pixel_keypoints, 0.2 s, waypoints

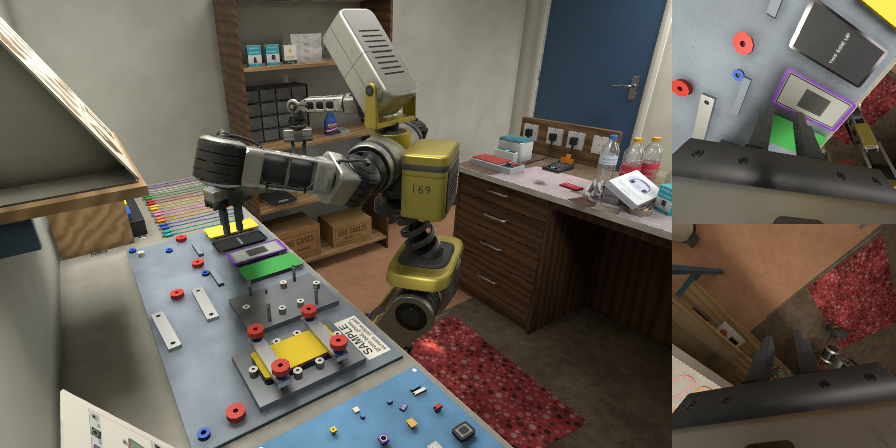R -145 -262 1697, 4 91 41, 99 -7 7, 27. L -268 12 1106, 3 91 42, 70 -32 64, 27. Base. Camera 1425, -3 -91 -42

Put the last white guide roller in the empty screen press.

R461355498457402498469401498 L392441498405501499389510499 B501500504
